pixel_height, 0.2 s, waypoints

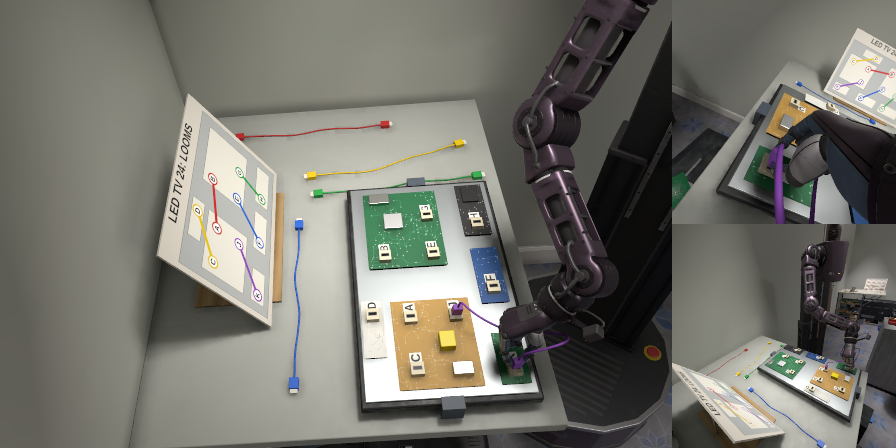R 252 957 456, -1 96 -28, -100 1 8, 6, tips 10 25 104, 18 48 106, 5 38 53, -9 36 47, -19 36 42. Base. Camera 1040, -5 78 63, 100 6 0

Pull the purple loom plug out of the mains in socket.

R513358080502507497494t505520494i499480490m500500500r500500500l501500500 B500500500
